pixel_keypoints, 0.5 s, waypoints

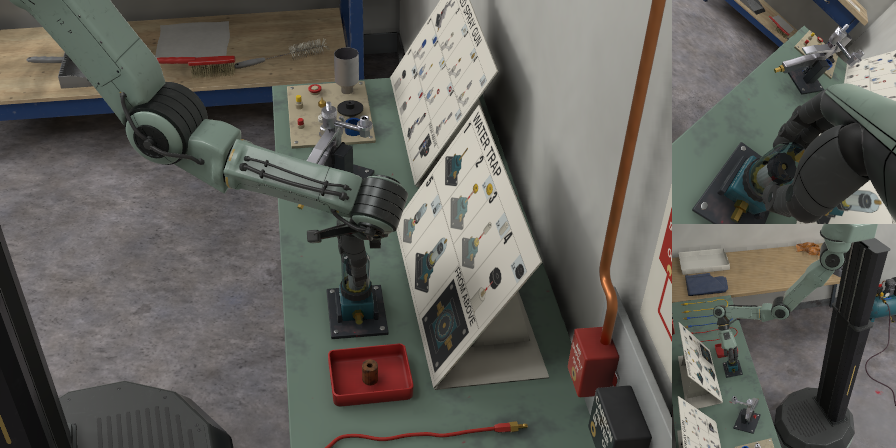R 32 72 1633, 2 76 64, -13 -64 76, 41, tips 18 26 148, 31 86 150, 8 86 150, -14 52 67. Camera 1226, -3 -76 -65

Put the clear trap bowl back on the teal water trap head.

R516481501509572507526551495t503518496i499490498m501490497r500500500
